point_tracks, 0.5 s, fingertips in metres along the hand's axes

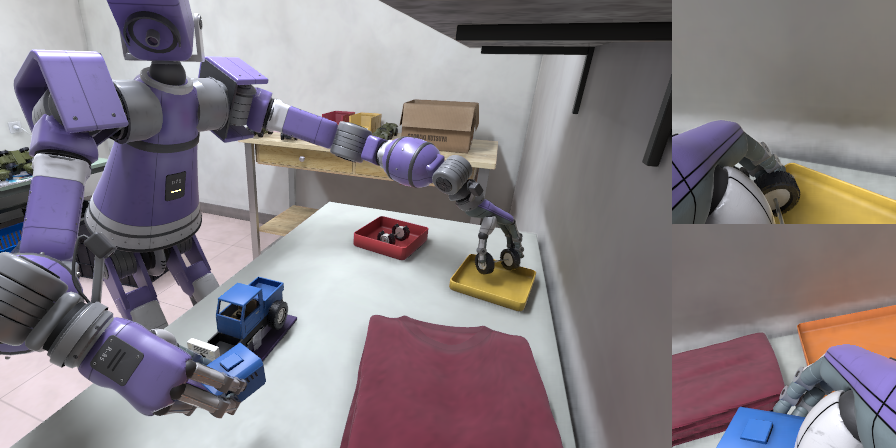R -140 182 455, 44 48 76, 74 28 -61, 46, tips 14 17 124, 24 77 125, 6 78 125, -10 44 56. L 384 73 898, 8 99 7, -96 9 -27, 86, tips 16 2 124, 21 -100 126, 4 -98 125, -13 -98 121. Base. Camera 475, 2 -92 -39
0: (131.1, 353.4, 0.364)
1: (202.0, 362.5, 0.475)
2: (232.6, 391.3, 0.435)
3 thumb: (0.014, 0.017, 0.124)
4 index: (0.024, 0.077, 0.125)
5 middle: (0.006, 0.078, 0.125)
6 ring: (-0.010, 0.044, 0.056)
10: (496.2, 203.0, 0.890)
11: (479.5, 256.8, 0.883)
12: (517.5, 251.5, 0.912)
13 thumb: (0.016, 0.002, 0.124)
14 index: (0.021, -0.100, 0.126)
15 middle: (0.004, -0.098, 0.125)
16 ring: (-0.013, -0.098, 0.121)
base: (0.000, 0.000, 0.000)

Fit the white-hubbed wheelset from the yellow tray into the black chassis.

0: (130.8, 353.1, 0.364)
1: (205.0, 365.3, 0.470)
2: (228.6, 387.5, 0.439)
3 thumb: (0.018, 0.055, 0.112)
4 index: (0.022, 0.057, 0.121)
5 middle: (0.005, 0.057, 0.119)
10: (493.4, 163.8, 0.831)
11: (474.4, 220.0, 0.833)
12: (512.5, 218.0, 0.848)
13 thumb: (0.015, -0.016, 0.125)
14 index: (0.021, -0.094, 0.127)
15 middle: (0.004, -0.091, 0.125)
16 ring: (-0.013, -0.094, 0.121)
